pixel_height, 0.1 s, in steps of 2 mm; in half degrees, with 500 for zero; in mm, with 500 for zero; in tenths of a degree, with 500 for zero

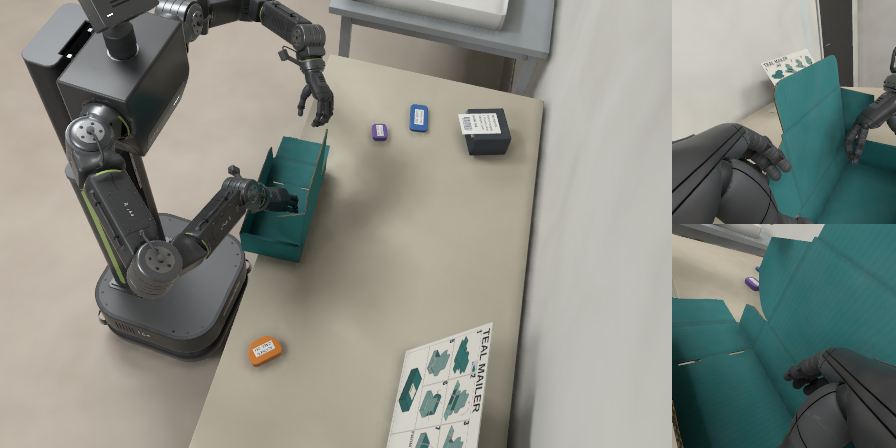R -78 1458 980, -11 97 20, 93 3 35, 81, tips 12 -10 103, 18 88 105, 3 89 105, -11 90 102, -24 88 86. L 5 1344 1181, -29 85 -45, -68 15 72, 44, tips 13 -11 105, 18 -67 105, 3 -68 105, -11 -69 102, -23 -70 92. Base. Camera 2373, 5 84 54, 100 -6 0

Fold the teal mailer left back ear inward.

R277214425482510492499t500500500i500501500r500501500l500500500 L320112519496479511499t500500499i500500500m500500500r500500500
